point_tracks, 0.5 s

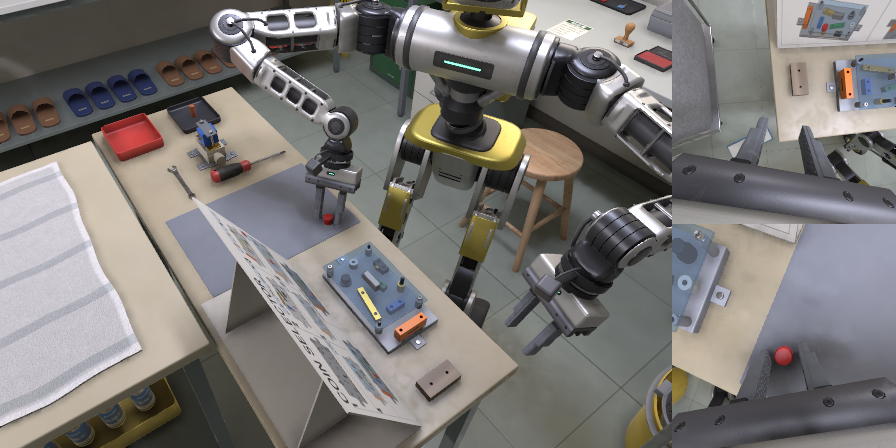R -17 -18 1100, -13 90 43, -94 -25 24, 35. L 283 166 753, -36 72 60, -30 -70 65, 40. Base. Camera 803, 0 -69 -73
0: (334.3, 163.3, 1.049)
1: (339.0, 217.7, 1.093)
2: (315.8, 211.6, 1.106)
10: (573.6, 281.7, 0.681)
11: (511.7, 316.6, 0.773)
12: (533.3, 350.0, 0.733)
base: (0.000, 0.000, 0.000)

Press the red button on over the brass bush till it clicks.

0: (334.4, 158.6, 1.039)
1: (331.7, 211.7, 1.088)
2: (323.2, 209.5, 1.092)
10: (573.6, 281.8, 0.681)
11: (511.7, 316.6, 0.773)
12: (533.3, 350.0, 0.733)
